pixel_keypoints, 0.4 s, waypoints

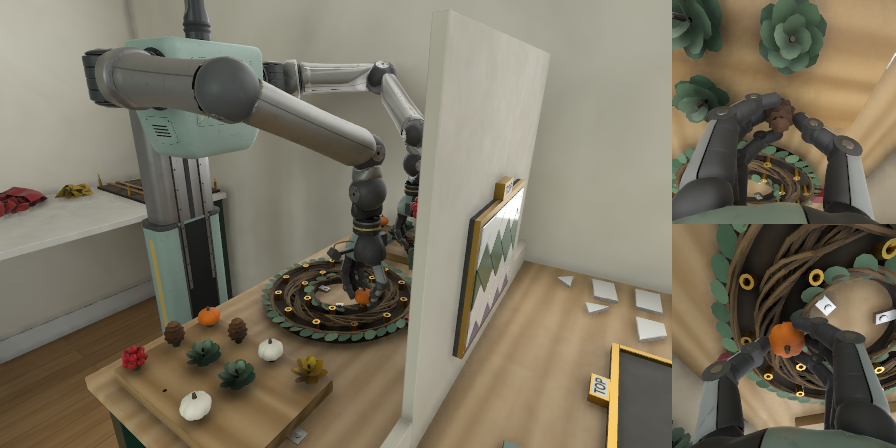R 66 154 837, 1 94 34, -62 -26 74, 36, tips 0 -24 144, 23 18 145, 0 30 147, -23 18 145. L 223 53 1105, 0 94 33, 86 17 -49, 29, tips 0 19 143, 23 -13 144, 0 -27 148, -23 -7 143. Base. Camera 470, 0 -94 -34

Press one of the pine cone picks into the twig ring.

R529526498535606504522595493t500499500i500500500m500500500r500500500 L577455493580515497569513490t500478491i500509497m500528491r500502499 B500500500
